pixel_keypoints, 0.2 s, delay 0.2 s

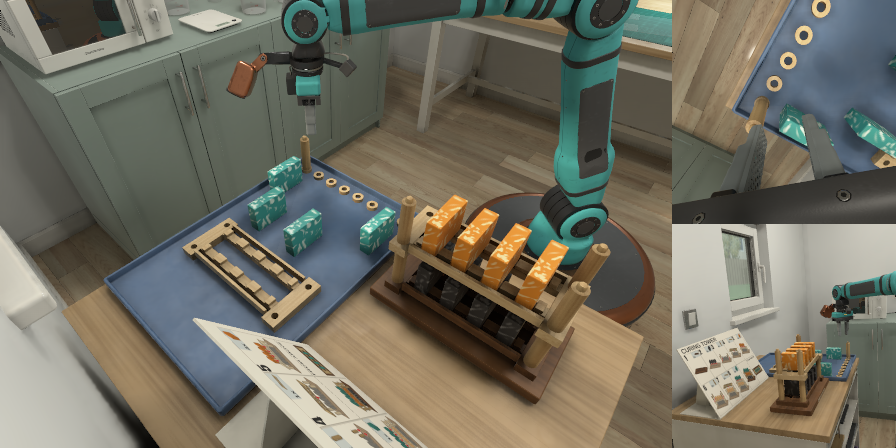R -56 -224 901, 1 72 69, 5 69 -72, 35. Camera 1436, -1 -71 -70

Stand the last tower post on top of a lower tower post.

R464281563467345557467363559
